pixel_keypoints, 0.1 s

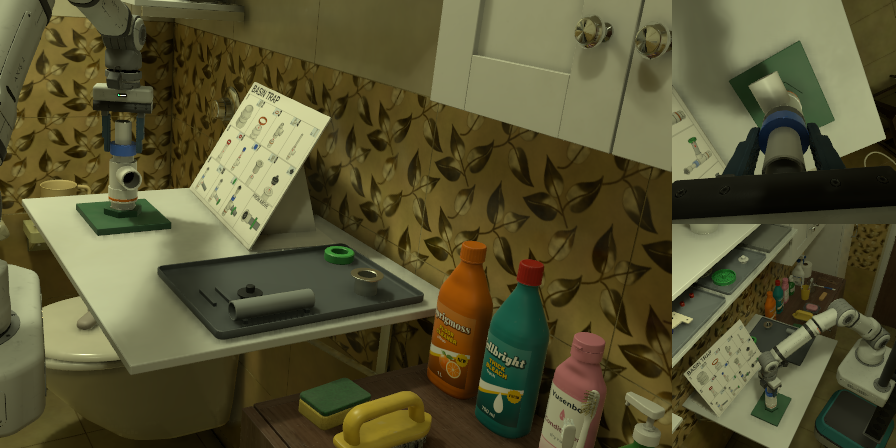R -430 -158 1516, -9 95 31, -98 -4 -18, 51. Base. Camera 525, 9 -94 -31

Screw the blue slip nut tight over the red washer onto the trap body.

R288294500309384501266381499 B500500500
